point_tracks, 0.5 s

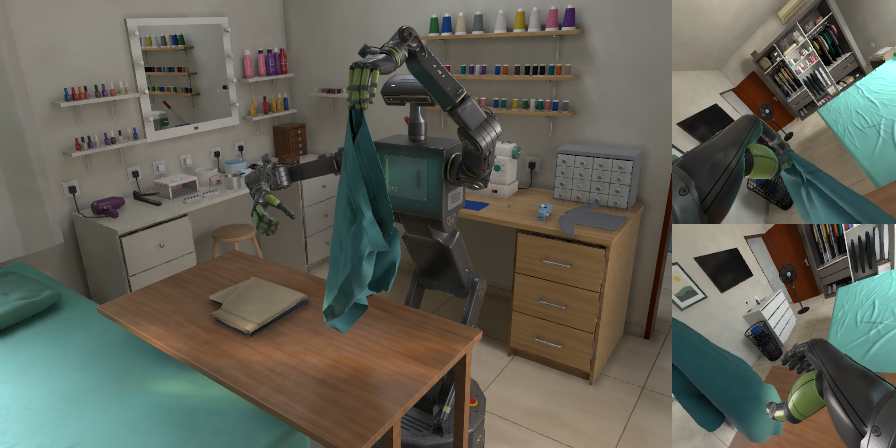R -151 -12 1509, 77 53 -35, -56 31 -77, 60, tips 15 9 125, 21 84 125, 4 85 125, -13 85 121, -28 87 109. L 45 -275 1225, -25 97 -2, 59 17 79, 0, tips 15 -43 125, 22 -53 126, 3 -48 124, -12 -46 122, -28 -49 109. Base. Camera 1644, -5 -94 -34
0: (251.9, 196.9, 1.550)
1: (290.9, 214.5, 1.540)
2: (273.0, 223.0, 1.478)
3: (0.015, 0.009, 0.125)
4: (0.021, 0.084, 0.125)
5: (0.004, 0.085, 0.125)
6: (-0.013, 0.085, 0.121)
7: (-0.028, 0.087, 0.109)
10: (367.3, 54.1, 1.228)
11: (357.1, 105.5, 1.233)
12: (352.2, 102.5, 1.217)
13: (0.015, -0.043, 0.125)
14: (0.022, -0.053, 0.126)
15: (0.003, -0.048, 0.124)
16: (-0.012, -0.046, 0.122)
17: (-0.028, -0.049, 0.109)
base: (0.000, 0.000, 0.000)

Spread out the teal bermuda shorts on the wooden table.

0: (251.9, 196.9, 1.550)
1: (290.9, 214.5, 1.540)
2: (273.1, 222.9, 1.478)
10: (370.8, 55.5, 1.234)
11: (358.1, 106.0, 1.239)
12: (351.9, 102.7, 1.226)
13: (0.022, -0.088, 0.095)
14: (0.018, -0.024, 0.111)
15: (0.005, -0.037, 0.118)
